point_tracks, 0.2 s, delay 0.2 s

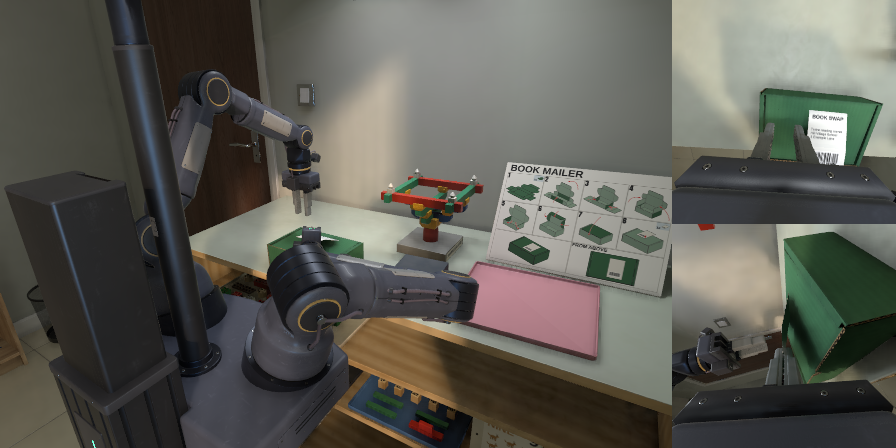R -68 45 1146, -4 -21 98, -6 98 20, 0. L -100 -41 1258, 4 93 38, 81 19 -55, 28. Base. Camera 579, -4 -93 -37
0: (309.6, 251.1, 1.029)
1: (310.5, 235.8, 1.144)
2: (310.2, 242.9, 1.148)
10: (299.1, 171.1, 1.212)
11: (308.2, 210.8, 1.244)
12: (296.1, 208.2, 1.271)
base: (0.000, 0.000, 0.000)

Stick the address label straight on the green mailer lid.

0: (310.1, 256.7, 1.033)
1: (310.7, 240.9, 1.148)
2: (310.4, 247.9, 1.152)
10: (317.9, 184.6, 1.185)
11: (326.8, 224.9, 1.216)
12: (314.0, 222.0, 1.242)
